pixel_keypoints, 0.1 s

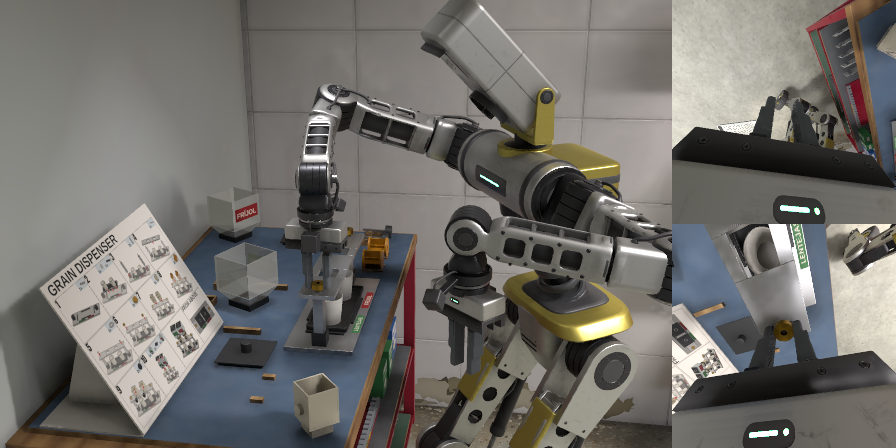R -35 112 1683, 3 94 35, 96 8 -28, 25. L 194 205 1304, 3 94 35, -58 -27 77, 24. Base. Camera 1628, -3 -94 -35

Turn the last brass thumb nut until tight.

R479498500474581504488589496 L629593500 B500500500
